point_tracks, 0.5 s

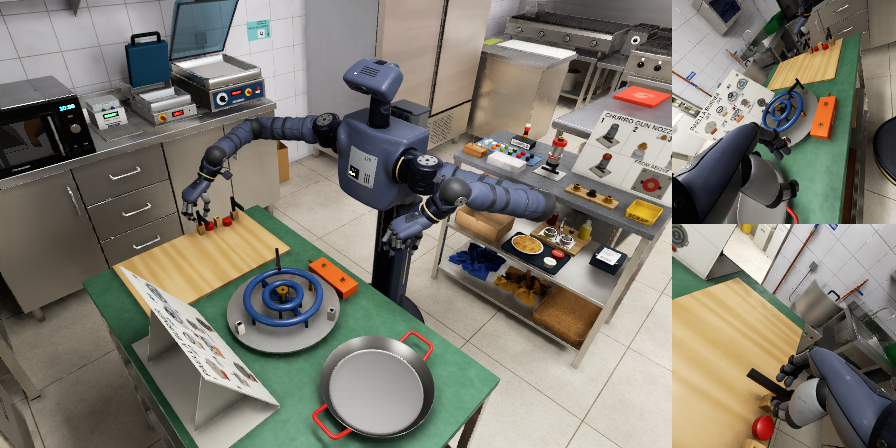R -481 -28 1494, -2 81 58, -73 39 -56, 26, tips 15 26 125, 24 67 125, 6 68 125, -10 40 66, -21 39 59. L 176 69 1137, -2 81 59, 100 3 -2, 36, tips 14 -21 124, 24 -72 125, 7 -72 125, -10 -40 65, -21 -39 59. Base. Camera 1819, 2 -81 -59
0: (192.7, 185.7, 1.425)
1: (204.6, 212.7, 1.507)
2: (192.7, 217.6, 1.481)
3: (0.015, 0.026, 0.125)
4: (0.024, 0.067, 0.125)
5: (0.006, 0.068, 0.125)
6: (-0.010, 0.040, 0.066)
7: (-0.021, 0.039, 0.059)
10: (405.6, 212.0, 1.066)
11: (410.9, 249.2, 1.136)
12: (390.1, 248.5, 1.137)
13: (0.014, -0.021, 0.124)
14: (0.024, -0.072, 0.125)
15: (0.007, -0.072, 0.125)
16: (-0.010, -0.040, 0.065)
17: (-0.021, -0.039, 0.059)
base: (0.000, 0.000, 0.000)

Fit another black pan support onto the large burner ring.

0: (192.7, 185.7, 1.424)
1: (202.4, 213.5, 1.502)
2: (195.0, 216.6, 1.486)
3: (0.015, 0.036, 0.125)
4: (0.024, 0.058, 0.125)
5: (0.006, 0.060, 0.125)
17: (-0.021, -0.040, 0.059)
